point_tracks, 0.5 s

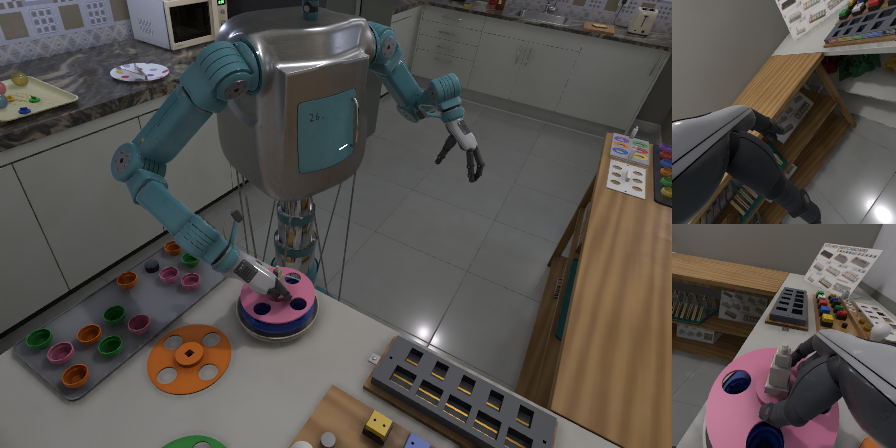R -135 148 950, 28 44 85, 74 47 -48, 35, tips 15 13 124, 16 81 125, 7 45 63. L 339 -156 1185, -8 79 61, -69 -49 54, 96, tips 15 12 123, 21 -106 124, 4 -106 125. Base. Camera 1632, 8 -79 -61
0: (252.1, 270.0, 0.847)
1: (268.0, 281.5, 0.963)
2: (284.0, 294.6, 0.936)
3: (0.015, 0.013, 0.124)
4: (0.016, 0.081, 0.125)
5: (0.007, 0.045, 0.063)
10: (465.8, 129.0, 1.112)
11: (437.7, 159.7, 1.217)
12: (472.1, 176.8, 1.154)
13: (0.015, 0.012, 0.123)
14: (0.021, -0.106, 0.124)
15: (0.004, -0.106, 0.125)
base: (0.000, 0.000, 0.000)

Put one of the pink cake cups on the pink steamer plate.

0: (252.1, 269.9, 0.847)
1: (266.6, 280.3, 0.965)
2: (285.5, 295.7, 0.934)
3: (0.015, 0.006, 0.124)
4: (0.016, 0.087, 0.125)
5: (0.007, 0.043, 0.070)
